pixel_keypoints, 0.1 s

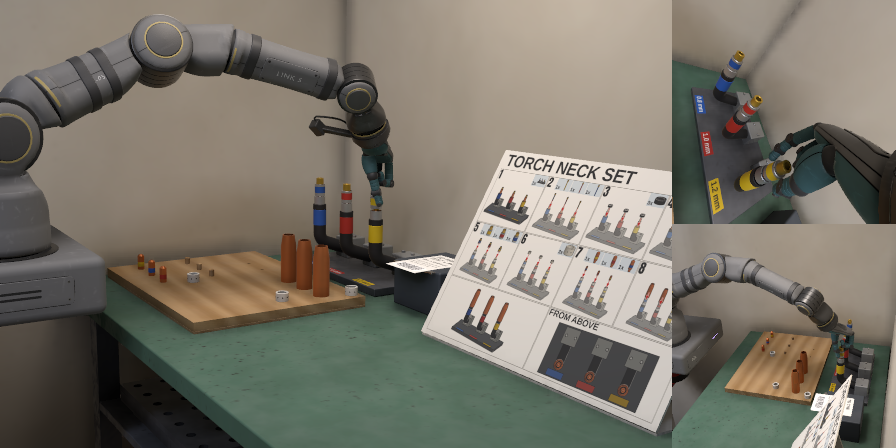R 71 -45 1544, 0 99 16, 48 -14 87, 8, tips 1 24 105, 26 51 106, 6 37 59. Base. Camera 396, 1 -98 -18

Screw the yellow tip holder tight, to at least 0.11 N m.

R540356500537460502542459498t507512498i495488496m500500499 B500500500
